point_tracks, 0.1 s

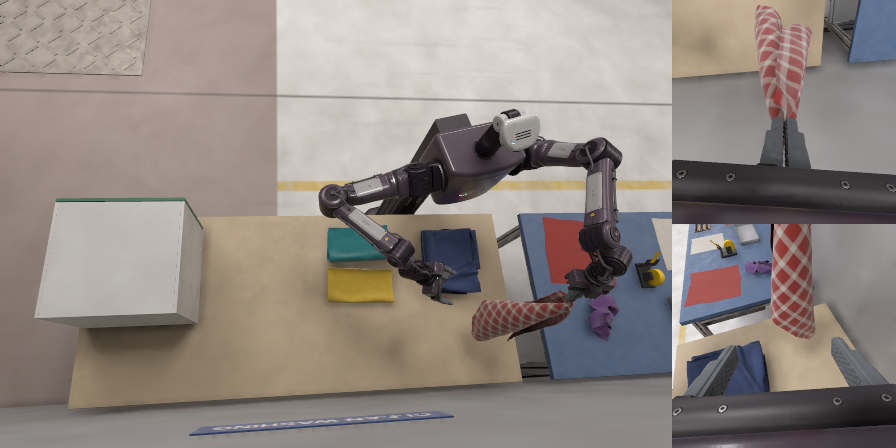R 400 222 1438, 75 37 54, -20 92 -34, 98. L 710 222 1246, -10 61 79, 99 14 3, 2. Base. Camera 2686, 10 -33 -94
0: (427.8, 276.3, 1.373)
1: (451.3, 270.3, 1.458)
2: (447.8, 303.2, 1.418)
10: (593.5, 276.4, 1.152)
11: (573.4, 296.9, 1.246)
12: (566.1, 295.9, 1.246)
base: (0.000, 0.000, 0.000)

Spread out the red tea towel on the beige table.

0: (427.2, 277.7, 1.377)
1: (450.8, 271.9, 1.461)
2: (447.7, 303.8, 1.422)
10: (593.2, 275.7, 1.154)
11: (572.6, 296.9, 1.247)
12: (566.0, 295.2, 1.248)
